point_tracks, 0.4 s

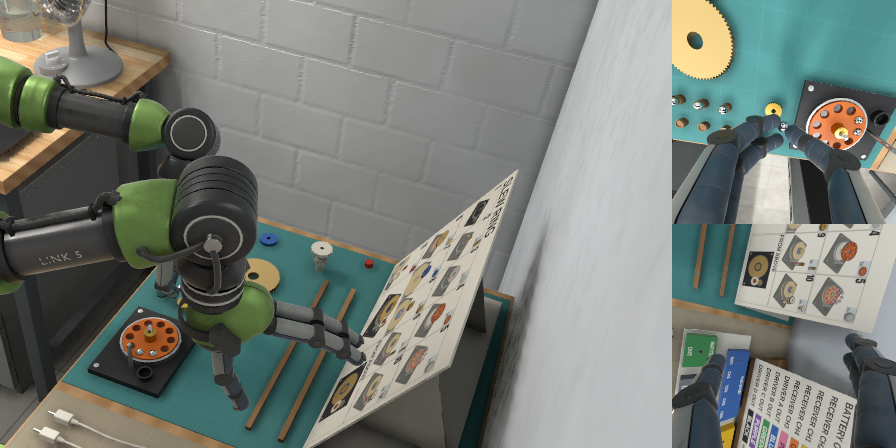R -45 160 787, 53 63 57, 84 -45 -29, 126, tips 0 -75 146, 12 74 147, -12 74 147. L -243 92 1111, -11 77 63, -24 59 -77, 2, tips 0 10 146, 12 -12 147, -12 -7 146. Camera 854, 11 -77 -62
0: (223.7, 309.7, 0.719)
1: (238.0, 398.2, 0.808)
2: (350.7, 345.2, 0.766)
3: (0.000, -0.075, 0.146)
4: (0.012, 0.074, 0.147)
5: (-0.012, 0.074, 0.147)
10: (172.9, 222.5, 1.036)
11: (172.0, 288.5, 1.103)
12: (178.0, 278.8, 1.120)
13: (0.000, 0.010, 0.146)
14: (0.012, -0.012, 0.147)
15: (-0.012, -0.007, 0.146)

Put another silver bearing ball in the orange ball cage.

0: (224.0, 309.8, 0.719)
1: (238.3, 398.3, 0.809)
2: (350.9, 345.2, 0.766)
10: (163.5, 261.9, 0.995)
11: (161.9, 327.6, 1.061)
12: (170.6, 319.3, 1.076)
13: (0.000, 0.006, 0.144)
14: (0.012, -0.008, 0.146)
